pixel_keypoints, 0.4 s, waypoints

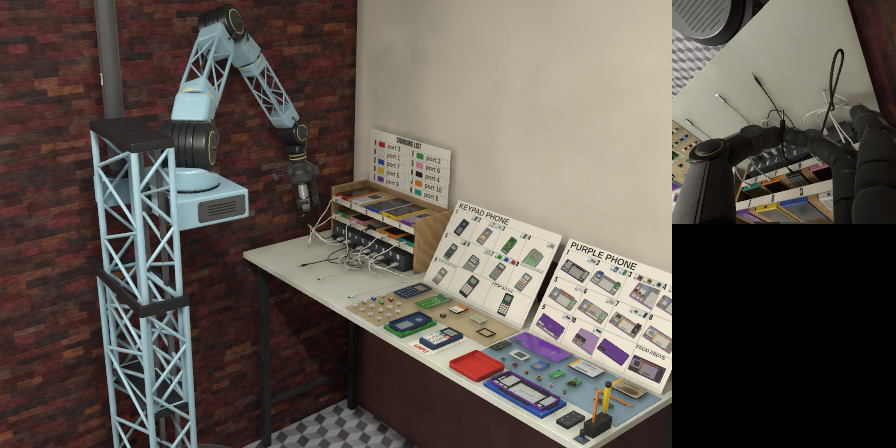R -102 -52 2720, 16 95 28, -1 -28 96, 0, tips 0 -14 158, 30 95 177, 0 9 161, -30 94 177. Camera 1063, 1 -94 -34

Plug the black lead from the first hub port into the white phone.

R469426497477474503482467503t500510494i500500500m500486491r500500500
